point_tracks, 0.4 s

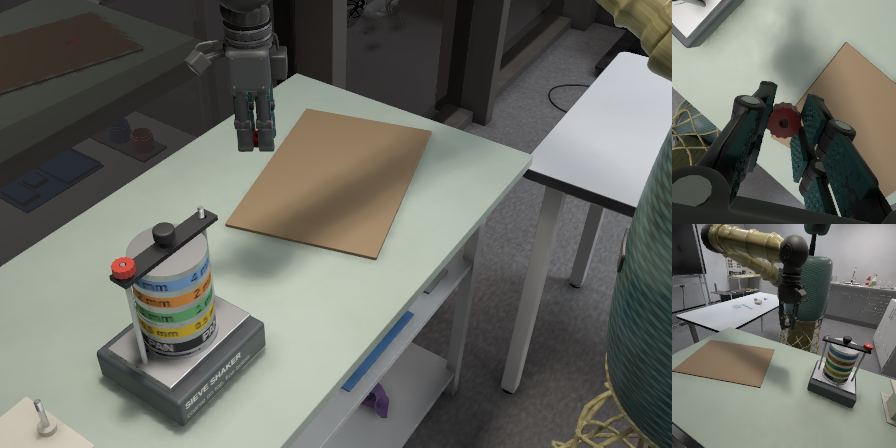R -115 -132 1093, 1 77 64, 0 -64 77, 25. Base. Camera 860, 1 -77 -64
0: (249.1, 56.4, 1.017)
1: (254.4, 140.5, 1.076)
2: (257.0, 123.6, 1.111)
base: (0.000, 0.000, 0.000)

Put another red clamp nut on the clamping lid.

0: (211.8, 65.2, 0.931)
1: (224.2, 154.8, 0.992)
2: (218.9, 138.7, 1.022)
